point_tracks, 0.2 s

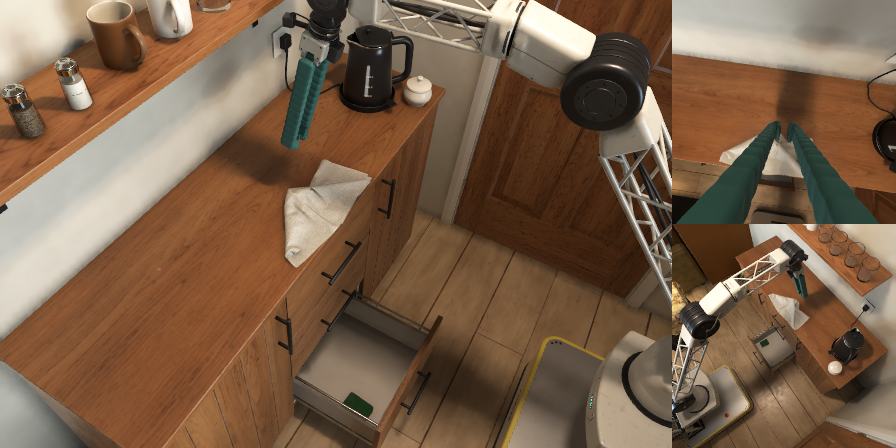R -101 -225 1355, -24 54 80, 49 -65 59, 17. Camera 1822, 3 -65 -76
0: (303.8, 97.9, 1.258)
1: (290.5, 137.0, 1.344)
2: (298.2, 128.9, 1.366)

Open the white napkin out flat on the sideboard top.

0: (307.4, 100.1, 1.264)
1: (294.6, 139.2, 1.350)
2: (302.3, 131.0, 1.371)
